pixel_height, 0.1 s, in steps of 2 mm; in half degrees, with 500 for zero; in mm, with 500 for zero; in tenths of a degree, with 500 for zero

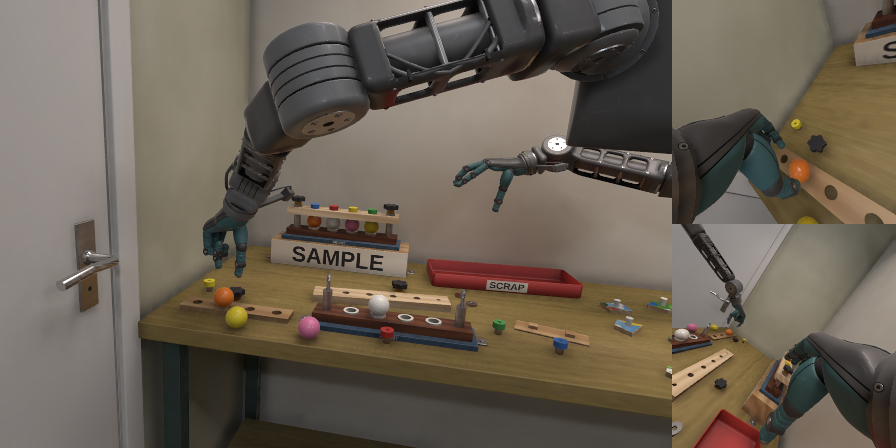R 376 165 1176, -50 87 0, -87 -50 2, 96, tips 15 -12 123, 21 106 124, 4 106 125, -13 107 122. L -203 306 905, 2 100 -1, 74 -2 -67, 34, tips 15 -13 124, 15 -81 125, 6 -43 75, -10 -40 66. Base. Camera 1263, 1 22 98, 100 -6 0

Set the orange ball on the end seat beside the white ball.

R477194549 L222271472500497501501t500500500i500499500m500500500r500500500 B500500500
